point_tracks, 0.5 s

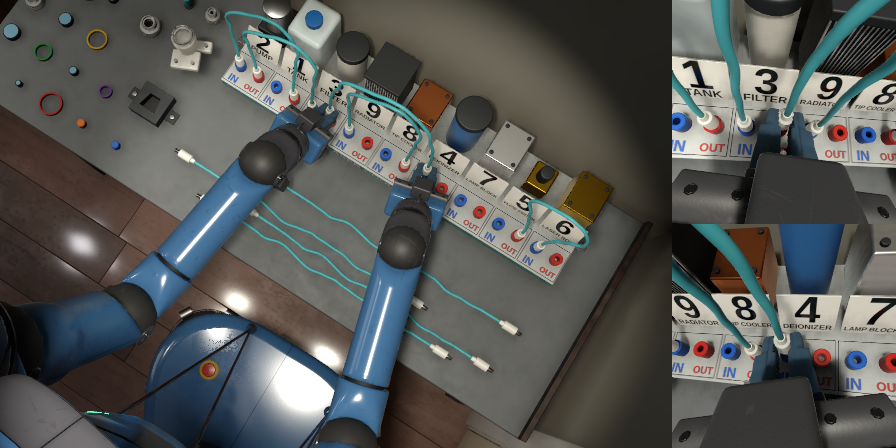R 160 -89 1437, 25 -58 78, 94 33 -6, 14. L -17 -198 1454, 45 -45 77, 79 60 -11, 12. Base. Camera 1497, 0 -17 -99
0: (412.6, 211.3, 1.343)
1: (415.3, 170.5, 1.437)
2: (433.1, 176.6, 1.436)
10: (293.2, 138.8, 1.362)
11: (332.5, 119.4, 1.452)
12: (318.6, 109.1, 1.456)
base: (0.000, 0.000, 0.000)

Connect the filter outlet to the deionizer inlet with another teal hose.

0: (412.3, 213.2, 1.352)
1: (418.5, 173.9, 1.447)
2: (429.1, 177.5, 1.445)
10: (293.8, 140.3, 1.371)
11: (330.1, 118.7, 1.463)
12: (321.4, 112.3, 1.465)
